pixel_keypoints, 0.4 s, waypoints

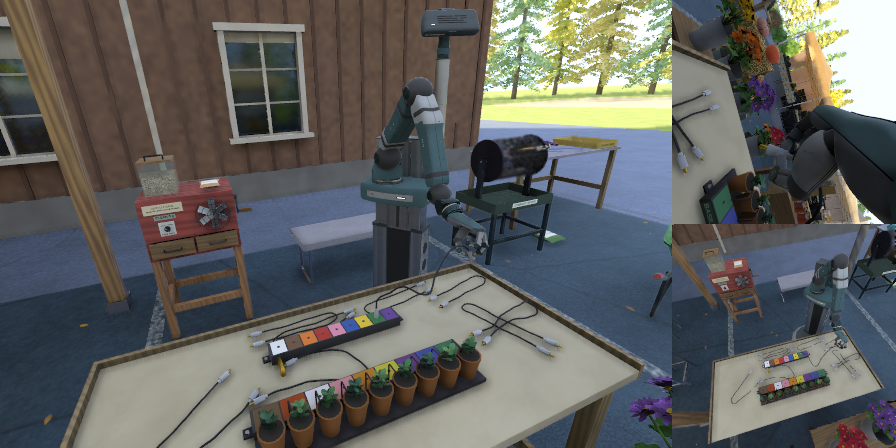R 400 98 973, -15 97 -22, 67 -6 -74, 1, tips 18 34 107, 18 55 109, 6 44 63. Base. Camera 712, -5 -93 -37

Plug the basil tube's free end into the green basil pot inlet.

R630508493621558456626560465t502522485i506477483m500500500
